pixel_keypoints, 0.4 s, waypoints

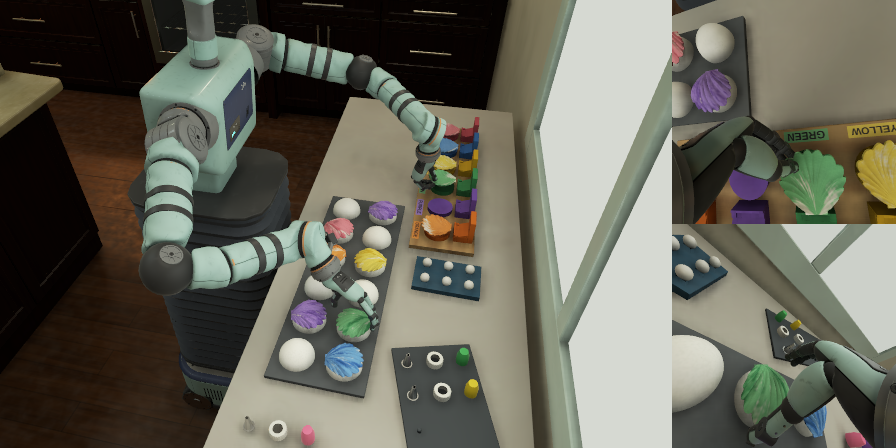R 39 195 1130, 8 79 61, 80 31 -52, 81, tips 13 -14 101, 18 92 103, 3 93 104. L 274 -124 1490, 60 30 74, 65 -72 -24, 1, tips 12 -33 105, 18 -46 105, 4 -47 105. Base. Camera 1811, -1 -75 -66

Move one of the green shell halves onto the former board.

R513584516499630514536658515t500500500i500500499m500499500 L572417507596437506593441505t500496499i500503499m500501499 B500500499
